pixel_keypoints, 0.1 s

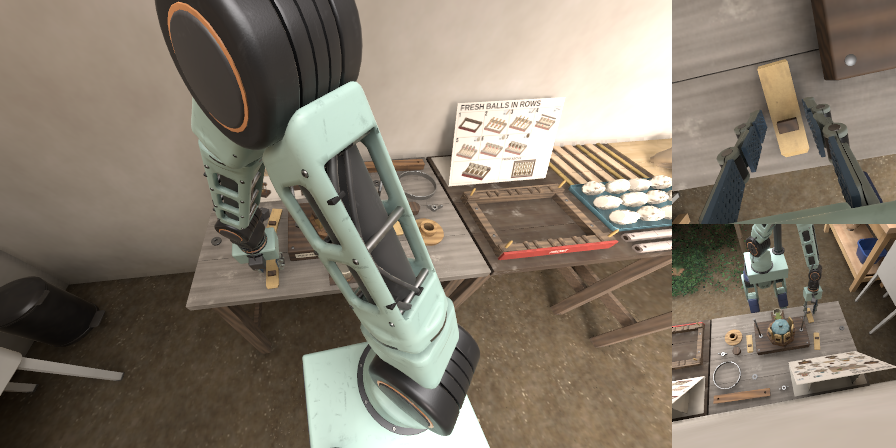R -193 121 709, -3 46 89, 99 -13 10, 46. Base. Camera 668, 0 -63 -78

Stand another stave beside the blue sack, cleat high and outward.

R424542517423566514446561514
